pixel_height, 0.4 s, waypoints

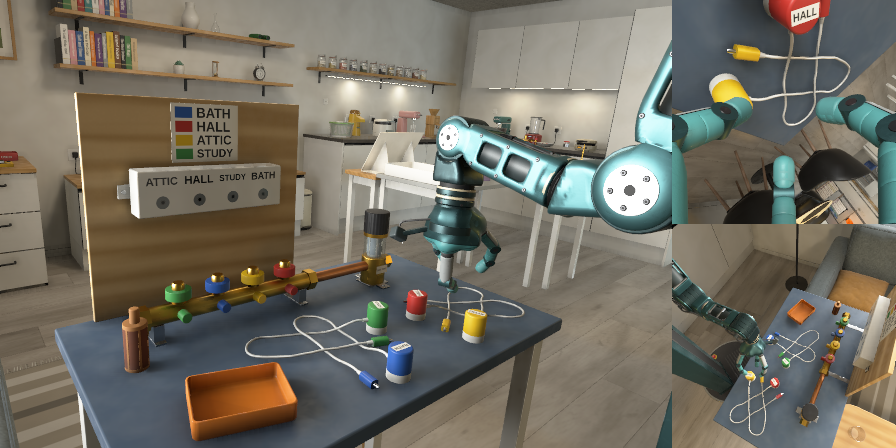R 235 270 761, 30 82 49, 43 -57 70, 56, tips 0 -36 152, 31 18 152, -31 18 152. Base. Camera 395, 1 25 97, 100 -6 0

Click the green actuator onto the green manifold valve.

R459269125500500500499t500500500i500500501m500500501 B602500500
